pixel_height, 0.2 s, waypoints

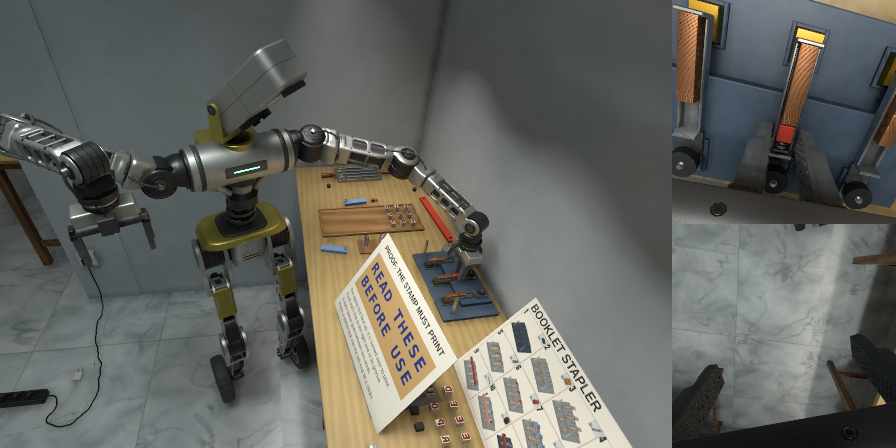R -423 589 626, 0 100 0, 88 0 48, 110. L 441 959 954, 0 100 0, -19 0 98, 22. Base. Camera 1009, 2 63 78, 100 -4 0

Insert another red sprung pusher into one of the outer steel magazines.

L459271056500500500500 B500500500
